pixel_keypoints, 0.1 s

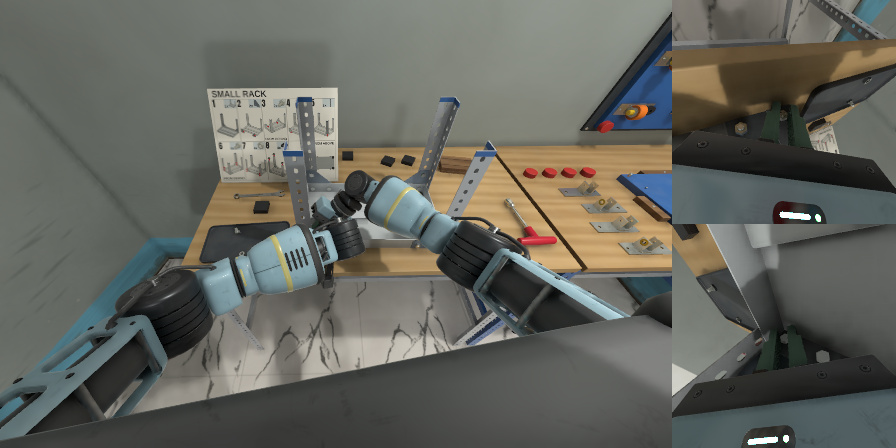R -75 41 701, -68 64 36, 71 46 52, 12. L -78 68 679, -46 18 87, -86 -34 -39, 12. Base. Head -10 49. Camera 577, 0 -66 -75

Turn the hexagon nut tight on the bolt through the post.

R502478500470517505475522496 L479526491461534504479539502 B500500500 E499500
